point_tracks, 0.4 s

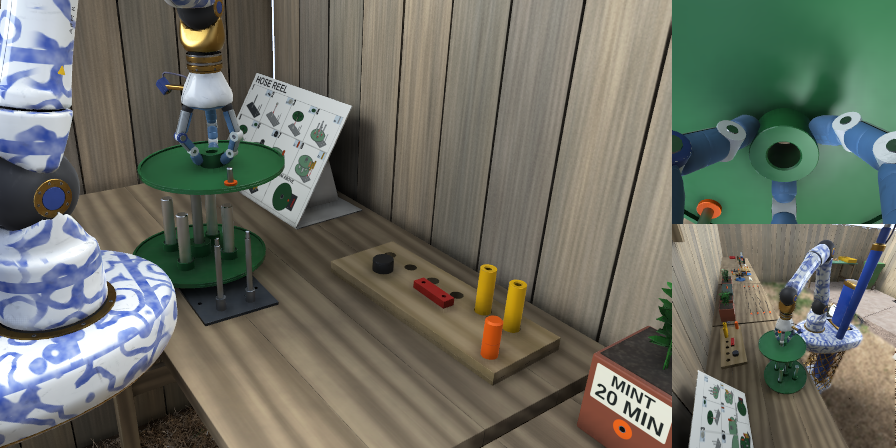R -222 -125 1119, 0 91 42, 80 -25 55, 36, tips 0 -26 146, 23 14 146, -22 13 146. Base. Camera 613, 2 -91 -42
0: (205.6, 86.3, 1.069)
1: (196.7, 156.4, 1.103)
2: (225.2, 150.5, 1.134)
3: (0.000, -0.026, 0.146)
4: (0.023, 0.014, 0.146)
5: (-0.022, 0.013, 0.146)
base: (0.000, 0.000, 0.000)

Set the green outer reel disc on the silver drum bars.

0: (185.8, 85.0, 1.102)
1: (181.4, 152.2, 1.141)
2: (201.5, 147.6, 1.166)
3: (0.000, -0.005, 0.136)
4: (-0.002, -0.001, 0.131)
5: (0.004, -0.003, 0.131)
